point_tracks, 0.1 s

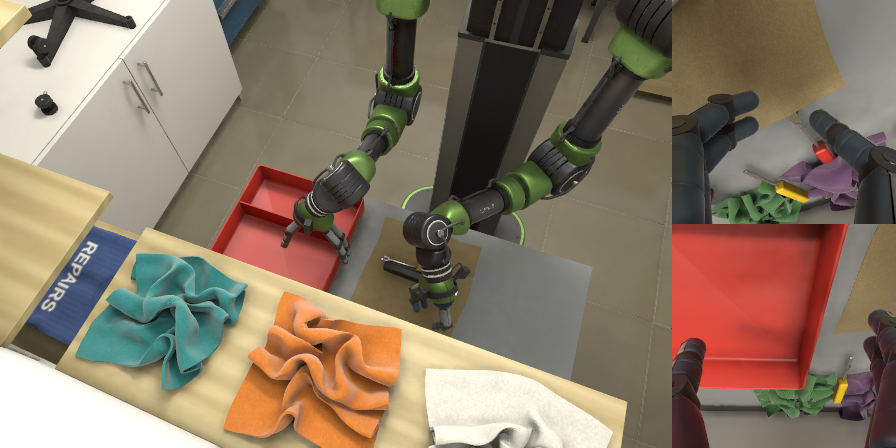R -49 58 1180, 0 67 74, 97 19 -17, 126, tips 0 -75 146, 12 74 147, -12 74 147. L 208 205 1139, -3 64 77, 47 69 -56, 41, tips 0 29 145, 12 -28 147, -12 -28 146. Base. Camera 1183, -8 -48 -88
0: (312.3, 212.7, 1.091)
1: (284.4, 241.8, 1.193)
2: (344.5, 254.1, 1.167)
3: (0.000, -0.075, 0.146)
4: (0.012, 0.074, 0.147)
5: (-0.012, 0.074, 0.147)
10: (436.9, 285.0, 1.047)
11: (435.1, 325.0, 1.122)
12: (419.9, 303.9, 1.156)
13: (0.000, 0.029, 0.145)
14: (0.012, -0.028, 0.147)
15: (-0.012, -0.028, 0.146)
base: (0.000, 0.000, 0.000)

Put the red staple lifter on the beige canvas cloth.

0: (312.2, 212.7, 1.091)
1: (284.4, 241.8, 1.193)
2: (344.5, 254.1, 1.167)
10: (432.0, 294.8, 1.041)
11: (431.9, 335.0, 1.114)
12: (413.1, 316.0, 1.145)
13: (0.000, 0.030, 0.145)
14: (0.012, -0.028, 0.146)
